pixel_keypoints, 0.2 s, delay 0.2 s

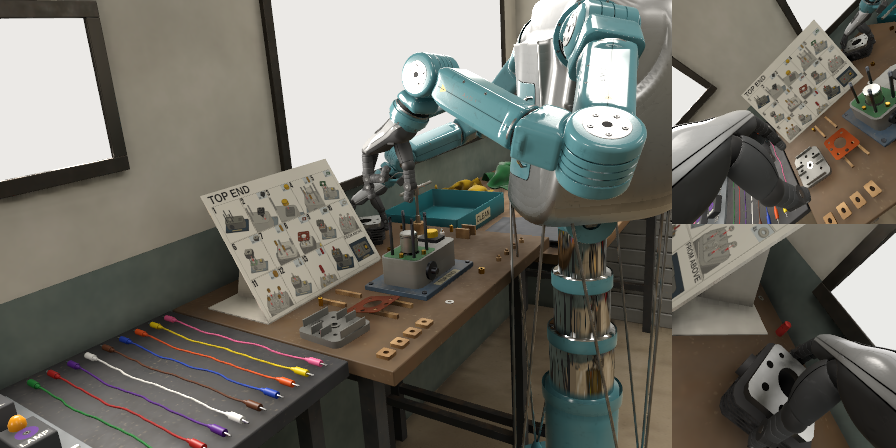R 86 10 1656, 7 96 26, -100 5 9, 96, tips 16 -10 123, 21 108 123, 4 105 126. L 93 -54 1016, 10 96 26, 78 9 -61, 40, tips 15 -9 125, 15 -84 125, 6 -43 74. Base. Camera 498, -10 -96 -26

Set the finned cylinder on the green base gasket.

R523396485529458488521459483t502563493i499444496m501462496 L546351499565454501540452498t500500500i500500500m500500499 B500500500
